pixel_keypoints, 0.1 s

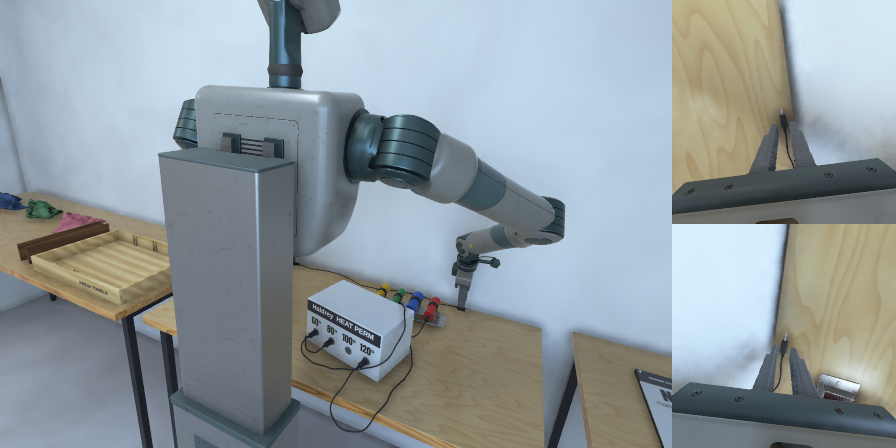R 452 274 1364, 10 81 58, -44 56 -71, 21. L -179 141 1650, 9 81 58, 44 -56 71, 21. Base. Camera 739, 5 -94 -33

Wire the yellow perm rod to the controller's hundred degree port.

R627583510624613509622625510 L455520508461548507457556507 B500500500
